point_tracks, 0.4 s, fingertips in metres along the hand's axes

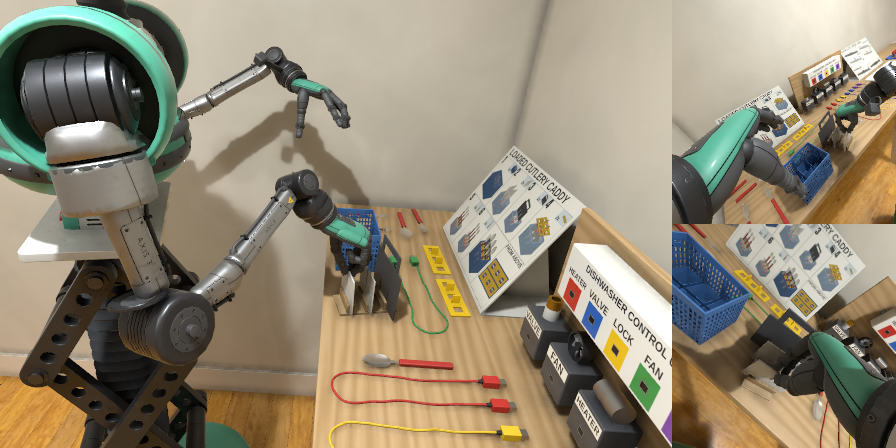R 28 90 950, -1 89 45, 98 -9 20, 0, tips 15 38 125, 24 53 126, 6 53 126, -10 40 66, -21 39 59. L -39 -230 1107, 12 99 -3, -87 12 47, 96, tips 15 12 123, 21 -106 124, 4 -106 125, -13 -107 122, -28 -104 102. Base. Camera 583, 7 -90 -43
0: (349.6, 214.3, 0.896)
1: (343.6, 267.7, 0.948)
2: (353.2, 266.6, 0.952)
3 thumb: (0.015, 0.038, 0.125)
4 index: (0.024, 0.053, 0.126)
5 middle: (0.006, 0.053, 0.126)
6 ring: (-0.010, 0.040, 0.066)
7 little: (-0.021, 0.039, 0.059)
10: (312.4, 77.6, 1.111)
11: (298.3, 132.2, 1.135)
12: (339.8, 121.4, 1.080)
13 thumb: (0.015, 0.012, 0.123)
14 index: (0.021, -0.106, 0.124)
15 middle: (0.004, -0.106, 0.125)
16 ring: (-0.013, -0.107, 0.122)
17 little: (-0.028, -0.104, 0.102)
base: (0.000, 0.000, 0.000)

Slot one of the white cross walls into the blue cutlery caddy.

0: (350.7, 198.1, 0.883)
1: (344.4, 253.0, 0.935)
2: (353.9, 251.9, 0.940)
3 thumb: (0.018, 0.063, 0.115)
4 index: (0.021, 0.041, 0.122)
5 middle: (0.005, 0.046, 0.121)
6 ring: (-0.010, 0.040, 0.061)
7 little: (-0.020, 0.040, 0.056)
10: (312.4, 77.6, 1.111)
11: (298.3, 132.2, 1.135)
12: (339.9, 121.4, 1.080)
